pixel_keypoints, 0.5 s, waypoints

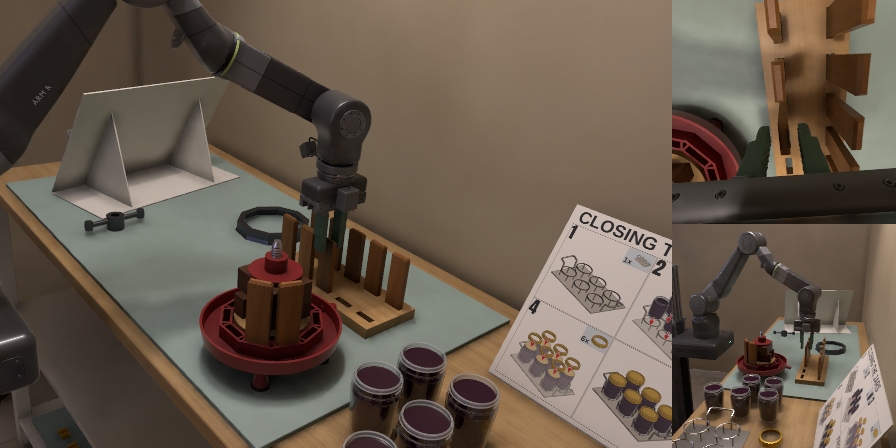R -13 32 1102, -11 91 41, 75 -20 63, 28. Base. Camera 600, 10 -91 -40

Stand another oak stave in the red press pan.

R499431500487527508496523492 B499500500
